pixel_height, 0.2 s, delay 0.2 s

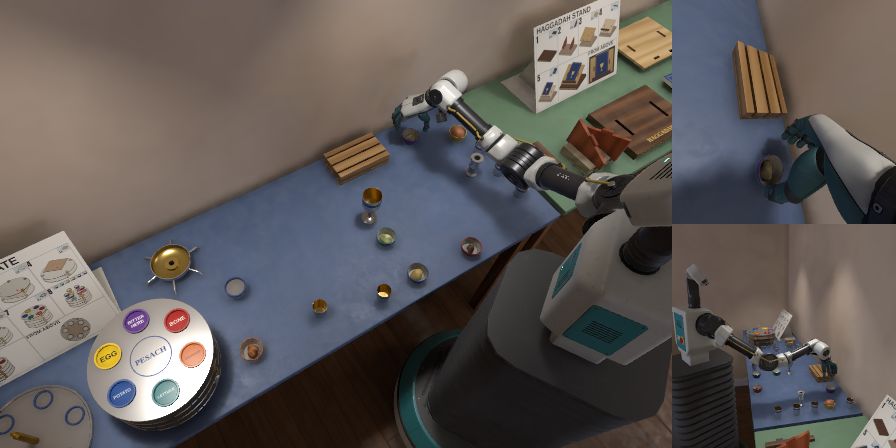R 269 1173 1100, 10 99 10, -98 8 19, 72, tips 15 3 124, 21 90 125, 4 90 126, -13 91 122, -28 92 108. Base. Camera 1268, 2 85 53, 100 -2 0

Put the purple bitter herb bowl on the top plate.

R412124079491524512501t500500500i500500500m500501500r500500500l499499500 B500500500
